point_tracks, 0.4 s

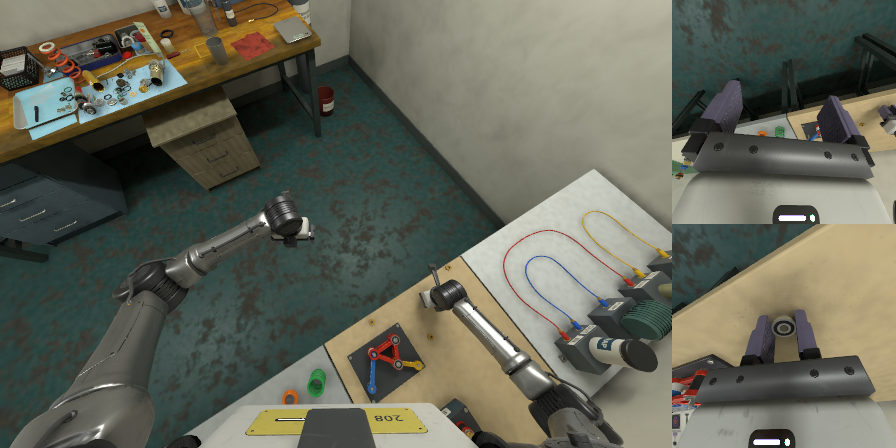R 353 283 858, 0 37 93, 97 -23 10, 28. L -124 43 694, 0 37 93, 100 -1 0, 94. Base. Camera 927, 0 -37 -93
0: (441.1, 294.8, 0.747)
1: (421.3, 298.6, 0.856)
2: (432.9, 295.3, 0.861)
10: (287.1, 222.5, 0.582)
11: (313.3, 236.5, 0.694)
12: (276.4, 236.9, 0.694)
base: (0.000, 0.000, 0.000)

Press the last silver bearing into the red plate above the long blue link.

0: (435.9, 307.3, 0.677)
1: (416.6, 310.8, 0.785)
2: (426.4, 304.9, 0.792)
10: (287.3, 222.5, 0.582)
11: (313.4, 236.6, 0.694)
12: (276.6, 237.0, 0.694)
